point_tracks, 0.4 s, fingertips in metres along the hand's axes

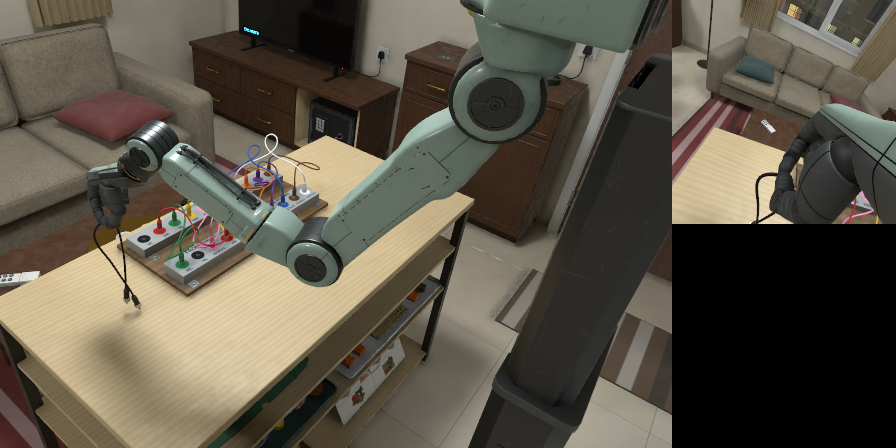R -472 -2 1089, -26 84 47, -66 -51 55, 0, tips 22 45 128, 25 61 131, 8 54 76, -13 51 68. Base. Camera 931, 9 -81 -58
0: (106.9, 169.5, 1.032)
1: (105.2, 224.5, 1.083)
2: (101.0, 219.4, 1.094)
3 thumb: (0.022, 0.045, 0.128)
4 index: (0.025, 0.061, 0.131)
5 middle: (0.008, 0.054, 0.076)
6 ring: (-0.013, 0.051, 0.068)
base: (0.000, 0.000, 0.000)

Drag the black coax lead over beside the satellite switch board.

0: (148.5, 170.6, 1.000)
1: (143.6, 226.5, 1.053)
2: (141.8, 220.8, 1.067)
3 thumb: (0.023, 0.051, 0.125)
4 index: (0.026, 0.054, 0.126)
